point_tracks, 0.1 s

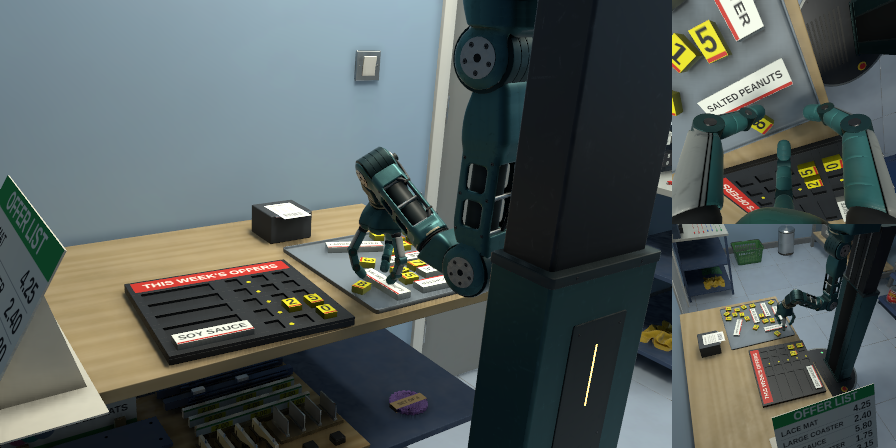R 89 98 1384, -6 95 31, -38 26 -89, 52, tips 0 -34 153, 30 17 153, -29 17 152. Base. Camera 1377, 5 -95 -32
0: (382.9, 214.9, 1.347)
1: (383.7, 264.8, 1.416)
2: (372.4, 276.2, 1.352)
3: (0.000, -0.034, 0.153)
4: (0.030, 0.017, 0.153)
5: (-0.029, 0.017, 0.152)
base: (0.000, 0.000, 0.000)

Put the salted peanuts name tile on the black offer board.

0: (396.9, 217.0, 1.364)
1: (398.2, 266.0, 1.433)
2: (385.8, 277.3, 1.371)
base: (0.000, 0.000, 0.001)
